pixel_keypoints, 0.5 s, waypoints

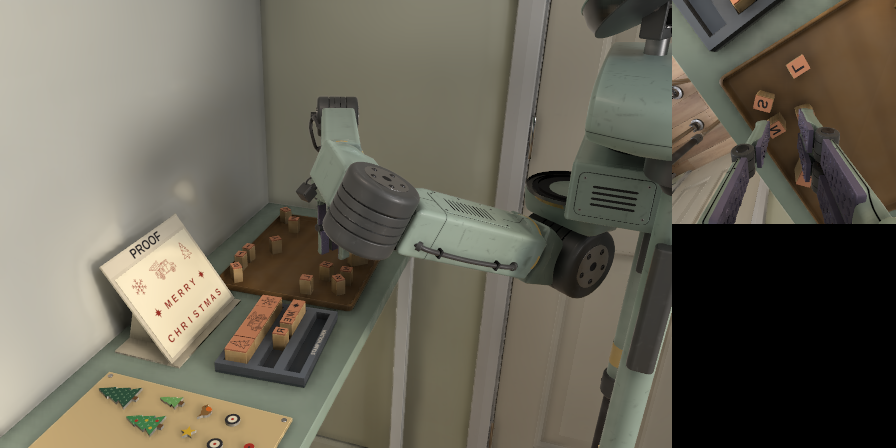R 0 40 1209, -1 91 42, -67 -31 67, 28. Base. Camera 633, 0 -91 -42

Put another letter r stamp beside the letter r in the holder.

R531413611534501605525487609
